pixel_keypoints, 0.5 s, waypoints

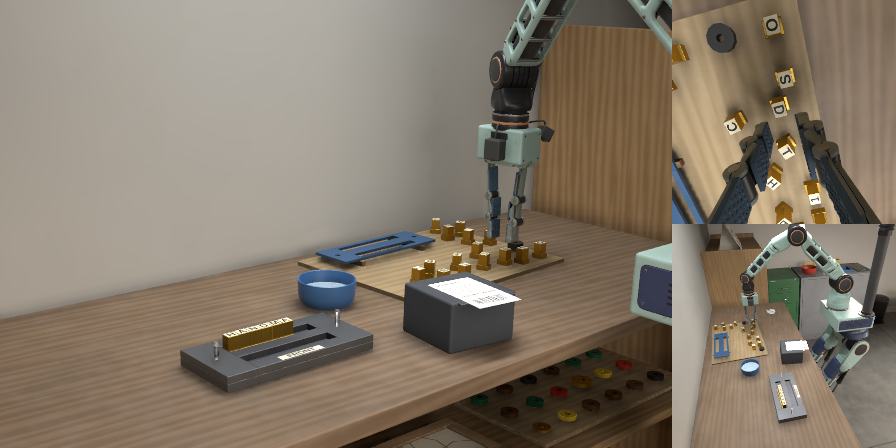R 299 7 1687, -2 97 25, 70 19 -69, 28. Base. Camera 1298, 2 -97 -25

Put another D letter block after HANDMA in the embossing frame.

R671413505656506506678514506 B500500500
